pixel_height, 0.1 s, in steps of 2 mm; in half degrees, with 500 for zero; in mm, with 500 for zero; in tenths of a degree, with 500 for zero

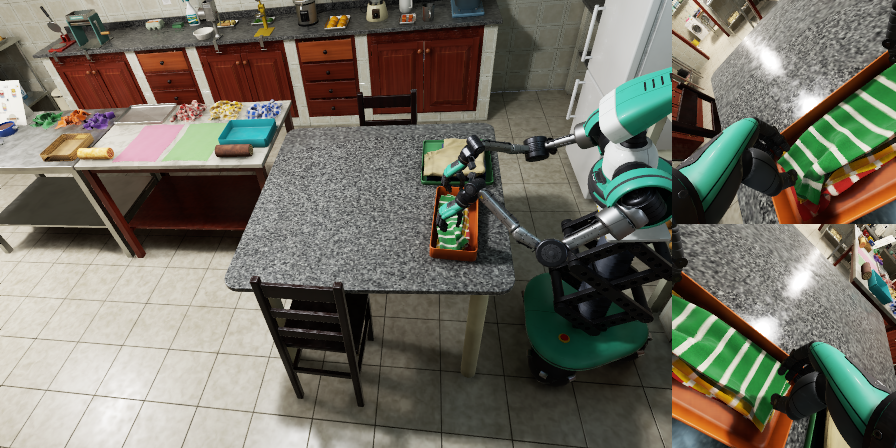R 357 1215 1467, 18 98 -4, -96 19 20, 29, tips 15 25 125, 21 69 125, 4 68 125, -13 69 122, -28 70 109. L 300 1215 1247, 16 99 -4, 95 -16 -27, 28, tips 15 -25 125, 21 -69 126, 4 -69 125, -13 -69 122, -27 -70 109. Base. Camera 2109, -9 68 73, 99 13 0

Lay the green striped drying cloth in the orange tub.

R454187447500500500499t500500500i500500500m500500500r500500500l500500500 L451224447500500500499t500499500i500500500m500500500l500500500 B500500500
